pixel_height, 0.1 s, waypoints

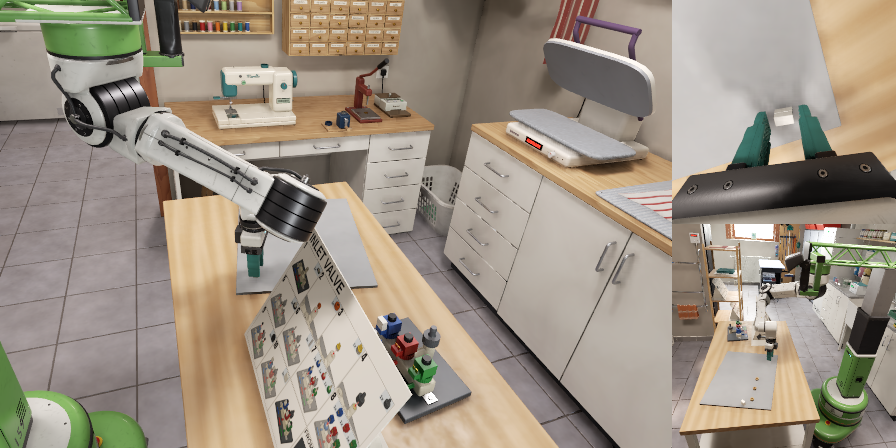R -156 732 938, 0 100 0, -5 0 -100, 36. Base. Camera 769, 4 53 85, 100 -7 0

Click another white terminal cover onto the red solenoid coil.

R255265038500499500464 B500500500
